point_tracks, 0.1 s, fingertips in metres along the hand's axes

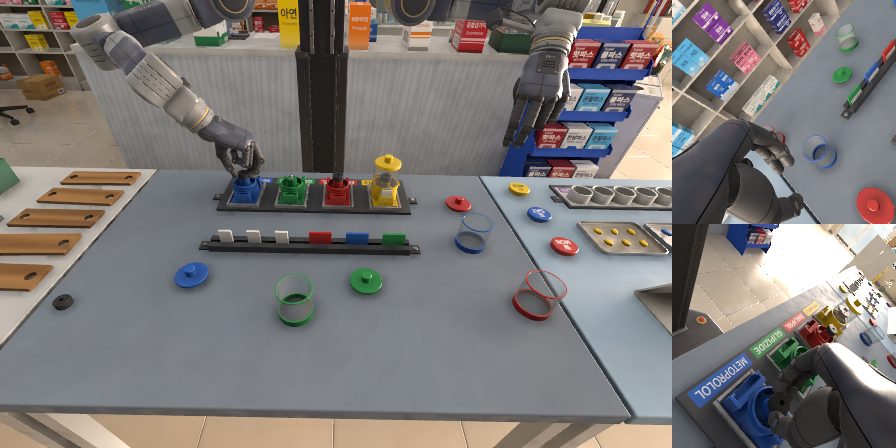R -216 -120 717, -2 77 64, 96 -17 23, 17, tips 14 32 124, 23 64 125, 6 65 125, -9 41 58, -21 41 52. L 331 -167 588, -2 77 64, 36 -59 72, 29, tips 15 -25 125, 23 -69 126, 6 -69 125, -10 -40 66, -21 -39 60. Base. Camera 445, 2 -77 -64
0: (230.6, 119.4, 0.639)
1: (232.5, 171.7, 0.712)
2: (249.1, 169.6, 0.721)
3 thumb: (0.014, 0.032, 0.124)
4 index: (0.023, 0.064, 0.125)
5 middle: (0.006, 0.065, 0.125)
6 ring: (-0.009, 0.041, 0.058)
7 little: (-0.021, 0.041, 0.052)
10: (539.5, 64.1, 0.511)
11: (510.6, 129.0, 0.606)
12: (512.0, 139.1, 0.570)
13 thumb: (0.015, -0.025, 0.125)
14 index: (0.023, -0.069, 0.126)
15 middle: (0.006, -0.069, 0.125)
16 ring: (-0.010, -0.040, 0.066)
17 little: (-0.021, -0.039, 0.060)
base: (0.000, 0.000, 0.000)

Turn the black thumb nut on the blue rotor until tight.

0: (230.5, 120.5, 0.641)
1: (236.3, 170.9, 0.720)
2: (245.4, 172.0, 0.717)
3 thumb: (0.017, 0.050, 0.118)
4 index: (0.022, 0.056, 0.123)
5 middle: (0.006, 0.054, 0.121)
6 ring: (-0.010, 0.042, 0.057)
10: (539.5, 64.3, 0.511)
11: (510.7, 129.1, 0.605)
12: (512.1, 139.4, 0.570)
13 thumb: (0.016, -0.025, 0.125)
15 middle: (0.006, -0.068, 0.125)
17 little: (-0.021, -0.039, 0.059)
